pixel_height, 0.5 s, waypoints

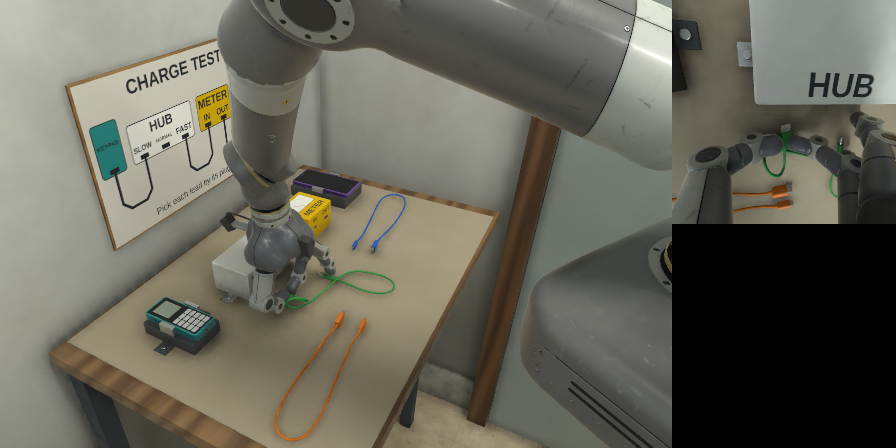R -86 574 664, 7 99 11, 49 -13 86, 5, tips 0 -13 157, 30 95 176, 0 15 163, -30 94 176. Base. Camera 591, 0 54 84, 100 0 0

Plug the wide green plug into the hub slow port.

R288299008501498500501t500498500i500500500m500501500r500500500 B500500500
